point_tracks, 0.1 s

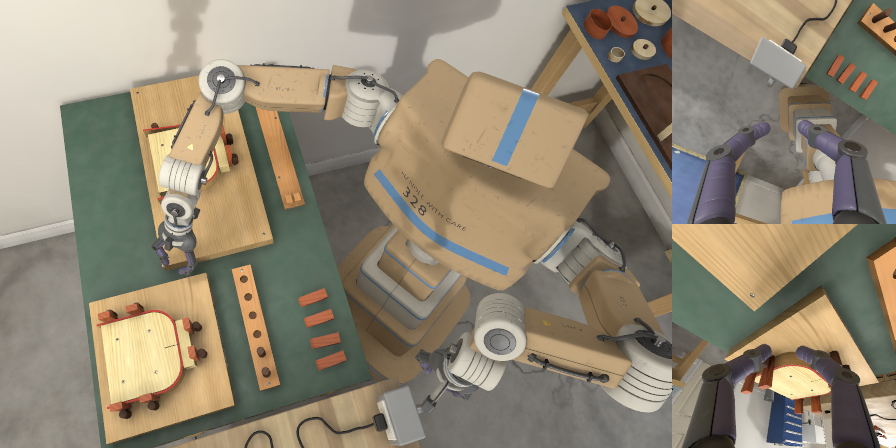R -395 101 1246, -29 65 70, 89 45 -6, 28, tips 0 -23 146, 0 22 147. L 195 292 970, -6 38 92, -76 -62 21, 32, tips 0 24 146, 0 -24 147. Base. Camera 1327, 6 -38 -92
0: (176.6, 233.1, 1.162)
1: (164.6, 260.0, 1.247)
2: (181.9, 269.0, 1.244)
3: (0.000, -0.023, 0.146)
4: (0.000, 0.022, 0.147)
10: (454.9, 369.1, 0.859)
11: (426.8, 367.4, 0.975)
12: (448.6, 385.8, 0.964)
13: (0.000, 0.024, 0.146)
14: (0.000, -0.024, 0.147)
base: (0.000, 0.000, 0.000)

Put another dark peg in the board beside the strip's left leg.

0: (193.2, 252.8, 1.140)
1: (182.5, 279.3, 1.228)
2: (201.5, 285.8, 1.228)
3: (0.000, -0.024, 0.146)
10: (455.0, 369.4, 0.859)
11: (426.7, 367.5, 0.975)
12: (448.7, 386.2, 0.964)
13: (0.000, 0.025, 0.147)
